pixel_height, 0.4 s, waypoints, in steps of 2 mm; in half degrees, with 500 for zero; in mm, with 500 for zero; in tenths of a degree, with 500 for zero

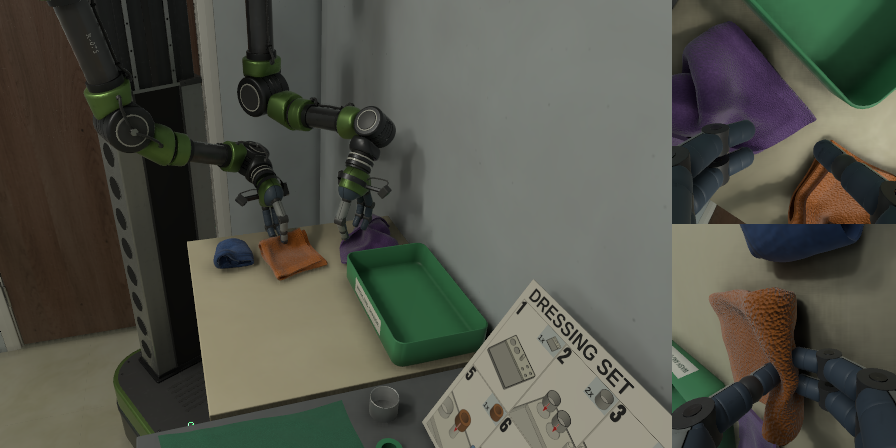R -111 711 1143, 29 77 -57, -35 64 68, 6, tips 0 -10 144, 12 13 145, -12 14 145. L 55 658 1111, 0 100 0, -57 0 -82, 45, tips 0 32 146, 12 -31 147, -12 -31 147. Base. Camera 1564, 1 50 86, 100 -2 0

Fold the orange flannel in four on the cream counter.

R282238426500500500526t500485502i500511502m500511502 L352227453500500500501t500500500i500499500m500500500
